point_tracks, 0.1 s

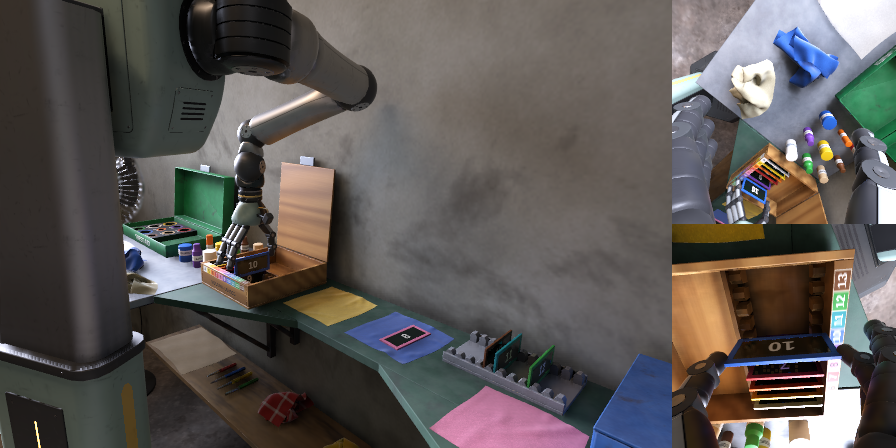R -220 82 1120, -3 97 24, -71 15 -69, 103, tips 0 -63 145, 23 79 145, 0 57 147, -23 80 144. L -605 -147 1176, -2 97 23, 8 -23 97, 126, tips 0 76 145, 23 -74 147, 0 -74 147, -23 -74 147. Base. Camera 454, 2 -97 -24
0: (249.8, 209.6, 1.091)
1: (269.8, 250.0, 1.162)
2: (230.0, 259.4, 1.077)
3: (0.000, -0.063, 0.145)
4: (0.023, 0.079, 0.145)
5: (0.000, 0.057, 0.147)
6: (-0.023, 0.080, 0.144)
10: (110.6, 124.7, 1.149)
11: (129.4, 166.8, 1.247)
12: (98.4, 172.5, 1.106)
13: (0.000, 0.076, 0.145)
14: (0.023, -0.074, 0.147)
15: (0.000, -0.074, 0.147)
16: (-0.023, -0.074, 0.147)
base: (0.000, 0.000, 0.000)

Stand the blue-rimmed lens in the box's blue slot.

0: (249.9, 211.3, 1.092)
1: (267.7, 252.0, 1.158)
2: (232.8, 260.5, 1.084)
3: (0.000, -0.054, 0.147)
5: (0.000, 0.043, 0.147)
6: (-0.023, 0.080, 0.145)
10: (110.7, 124.7, 1.149)
11: (129.4, 166.7, 1.247)
12: (98.5, 172.5, 1.106)
